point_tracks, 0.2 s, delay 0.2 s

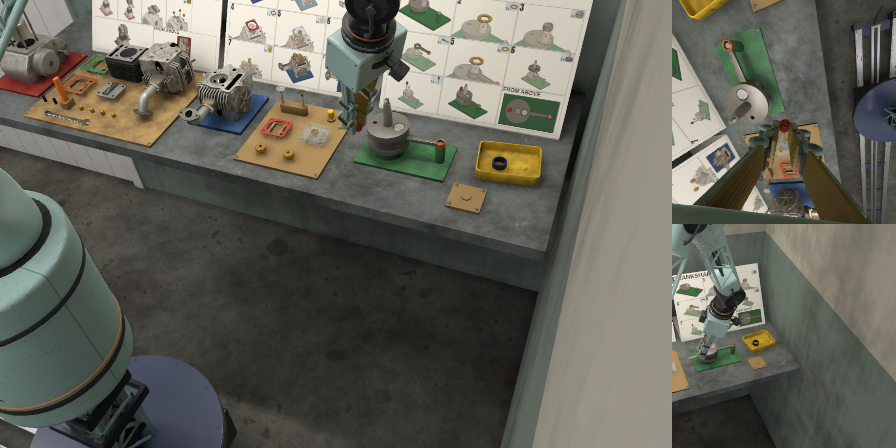R 37 -212 1233, -7 44 89, -71 60 -35, 16. Camera 906, -7 -68 -73
0: (359.6, 79.0, 1.126)
1: (359.9, 113.1, 1.239)
2: (347.2, 122.9, 1.227)

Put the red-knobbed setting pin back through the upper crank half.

0: (348.1, 57.9, 1.138)
1: (358.5, 103.4, 1.236)
2: (352.5, 109.3, 1.228)
